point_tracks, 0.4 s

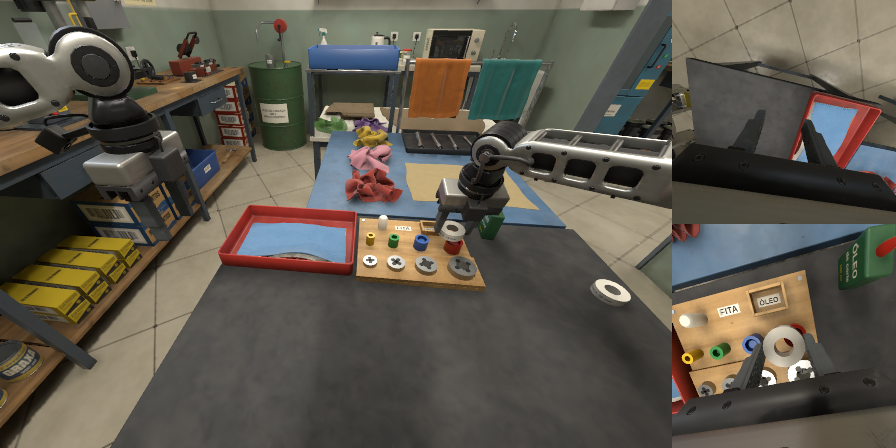R 257 8 560, 2 62 79, 99 7 -8, 53. L -253 -6 396, 1 78 63, 10 -63 77, 50. Base. Head 0 39. Camera 438, 0 -78 -63
0: (474.2, 186.8, 0.465)
1: (434.9, 225.3, 0.563)
2: (469.2, 227.7, 0.556)
10: (134.2, 144.4, 0.321)
11: (185.5, 206.3, 0.424)
12: (158.5, 234.2, 0.369)
base: (0.000, 0.000, 0.000)
head: (0.000, 0.681)

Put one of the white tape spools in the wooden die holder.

0: (430.4, 176.2, 0.496)
1: (401.3, 214.6, 0.594)
2: (431.4, 216.4, 0.588)
10: (134.1, 144.5, 0.321)
11: (185.4, 206.3, 0.424)
12: (158.4, 234.2, 0.369)
head: (0.002, 0.681)
